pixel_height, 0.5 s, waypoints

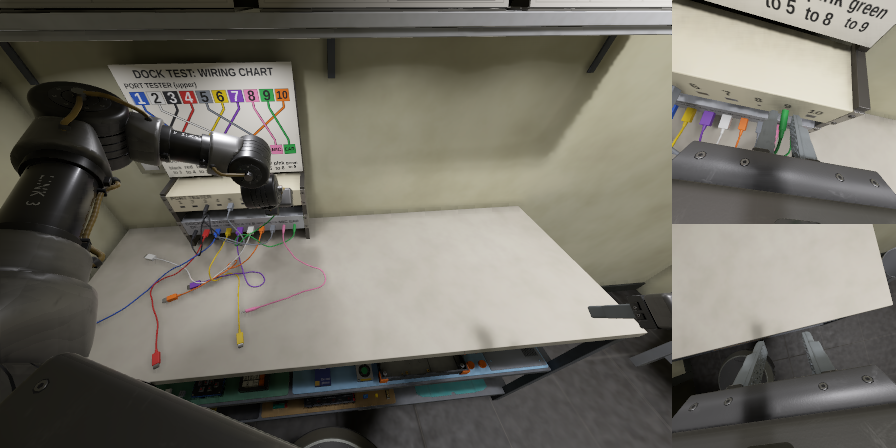R 504 412 207, -2 90 43, 100 -1 6, 50. L -180 461 583, -6 72 69, 100 0 9, 19. Base. Camera 655, 0 69 73, 100 0 0

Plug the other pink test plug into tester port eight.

R613310244 L272204238498494500500 B500500500
